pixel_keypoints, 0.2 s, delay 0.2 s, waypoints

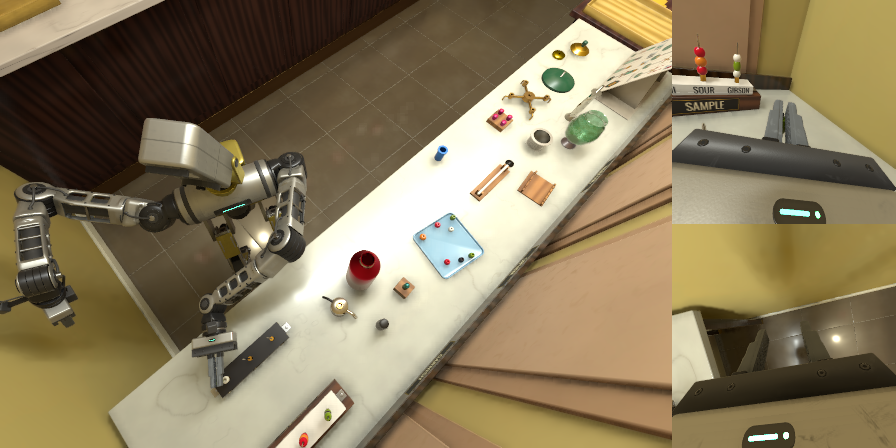R -759 255 877, -34 60 73, -67 -70 26, 45. L -320 424 841, 20 90 -38, -98 17 -11, 6. Base. Camera 1905, 4 -38 -92

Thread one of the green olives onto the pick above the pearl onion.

R216608500235649500225622500 L382665526378735531391730532 B500500500
